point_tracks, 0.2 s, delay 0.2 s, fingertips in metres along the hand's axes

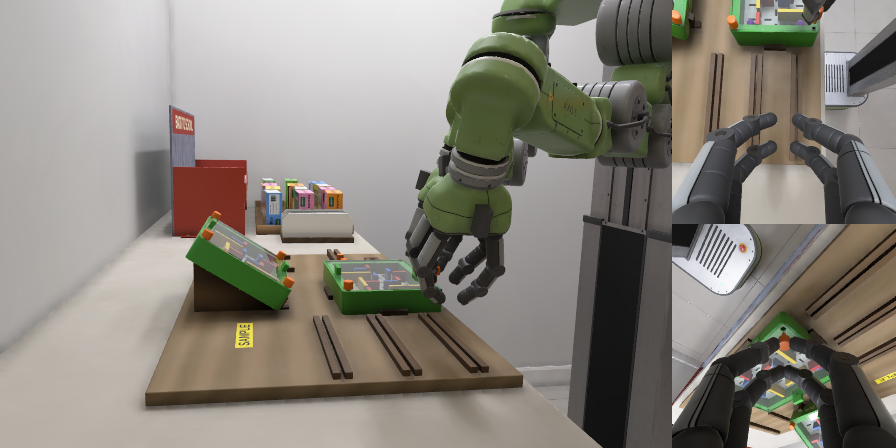R 145 58 870, -23 93 29, -59 10 -80, 8, tips 18 -11 146, 18 13 146, -18 5 145, -18 -5 145. L 137 74 672, -8 83 55, 99 0 15, 16, tips 18 16 146, 18 -16 146, -18 -16 146, -18 15 147. Base. Camera 277, 2 -99 -15
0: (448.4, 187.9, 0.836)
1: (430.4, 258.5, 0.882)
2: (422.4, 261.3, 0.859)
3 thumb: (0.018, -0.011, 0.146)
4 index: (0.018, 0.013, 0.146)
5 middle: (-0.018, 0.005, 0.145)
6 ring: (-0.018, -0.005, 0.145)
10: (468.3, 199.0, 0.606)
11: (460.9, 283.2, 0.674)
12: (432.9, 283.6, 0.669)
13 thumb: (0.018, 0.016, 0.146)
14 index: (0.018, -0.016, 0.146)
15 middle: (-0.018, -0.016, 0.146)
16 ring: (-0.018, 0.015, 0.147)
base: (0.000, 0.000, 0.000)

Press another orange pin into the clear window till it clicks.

0: (449.4, 191.0, 0.836)
1: (430.3, 261.8, 0.879)
2: (424.6, 263.8, 0.863)
3 thumb: (0.018, 0.004, 0.139)
4 index: (0.018, -0.011, 0.134)
5 middle: (-0.018, -0.015, 0.134)
6 ring: (-0.018, 0.015, 0.134)
10: (468.3, 199.1, 0.606)
11: (460.8, 283.3, 0.674)
12: (433.0, 283.7, 0.669)
16 ring: (-0.018, 0.015, 0.146)
